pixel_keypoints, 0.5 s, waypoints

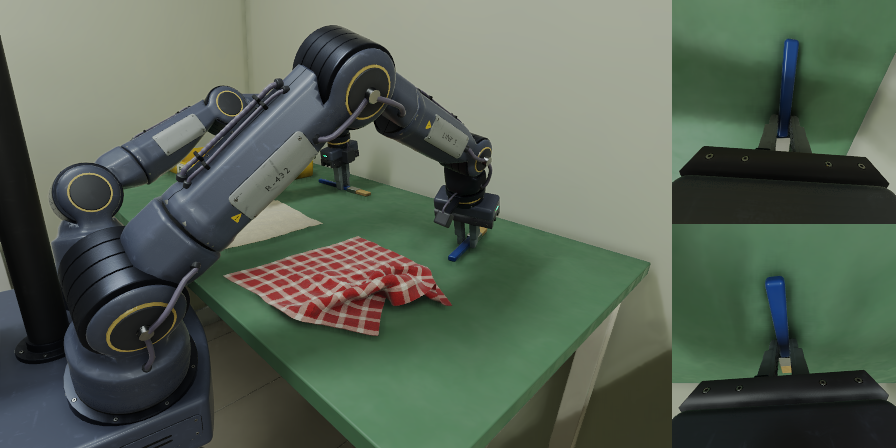R 271 32 843, 25 68 69, -82 -23 52, 15. L 21 -118 1214, 11 87 48, 69 -41 59, 16. Base. Camera 340, 3 -93 -36

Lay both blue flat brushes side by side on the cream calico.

R628448491634515497624511488 L502373495508431491504434499 B500500500
